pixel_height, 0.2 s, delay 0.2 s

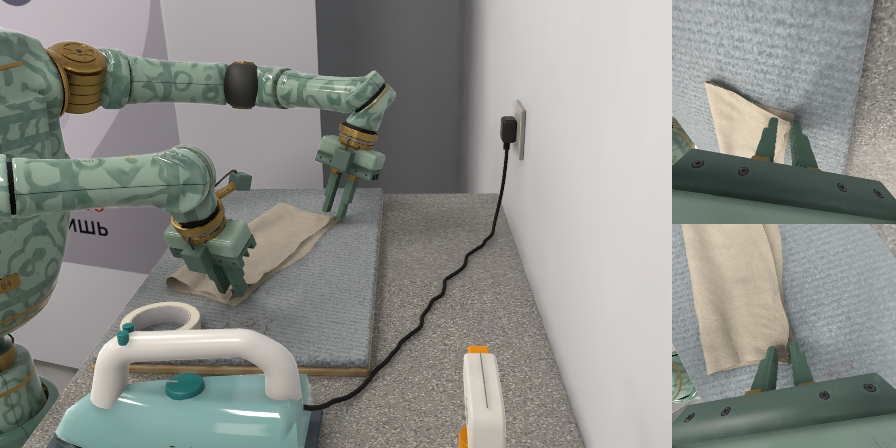R -168 474 979, 18 91 38, 91 0 -42, 19. L -19 473 1281, -32 94 -9, 86 25 -45, 19. Camera 527, -1 37 93, 100 4 0

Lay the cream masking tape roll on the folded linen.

R229272073500500500511 L336197073500500500511
